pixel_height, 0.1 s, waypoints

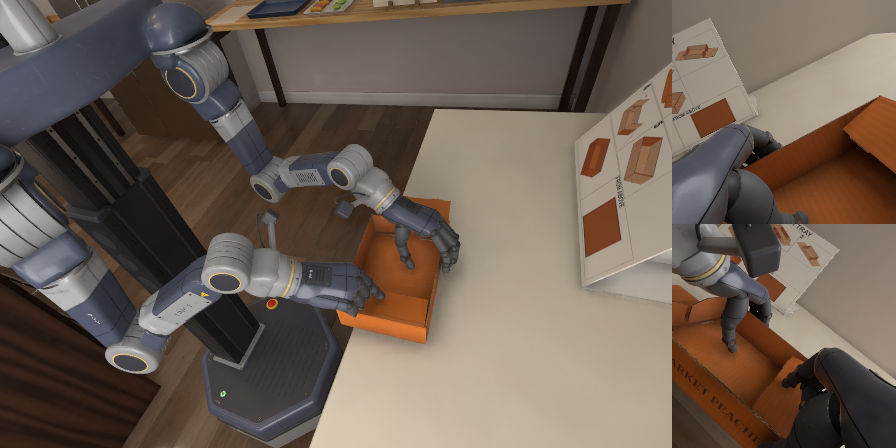R -65 546 337, 26 96 10, 96 -25 -9, 44, tips 15 6 125, 15 87 128, 6 45 65, -10 41 58, -22 41 53. L 69 574 412, 13 93 -35, -89 26 37, 55, tips 15 -13 125, 21 -82 125, 4 -83 125, -12 -84 122, -27 -85 110. Base. Camera 600, -14 72 68, 98 19 0

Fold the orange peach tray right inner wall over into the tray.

R357297051501499505503t500498500i500507498m500500500r500500501l500499501 L426266015501500501510t496510499i500501500m500501500r500500500l500501500 B500500500
